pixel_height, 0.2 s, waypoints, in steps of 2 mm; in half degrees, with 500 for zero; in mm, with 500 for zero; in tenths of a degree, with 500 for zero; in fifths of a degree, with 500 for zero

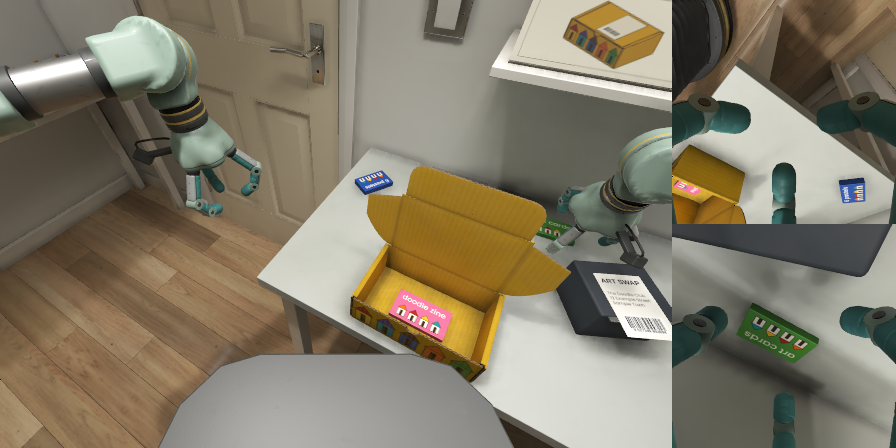R 463 453 397, 21 92 34, -88 3 47, 86, tips 0 -51 147, 44 26 147, -44 26 147. L -194 379 414, 14 99 -1, -65 10 75, 49, tips 0 32 133, 28 -16 134, -28 -16 133. Base. Head 0 47. Camera 531, 0 73 68, 100 0 0

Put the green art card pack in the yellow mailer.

R568221031504500498501t500500500i501501500m500500500 L228197076500500500501t500501501i500500500m499500500 B500500500 E500500
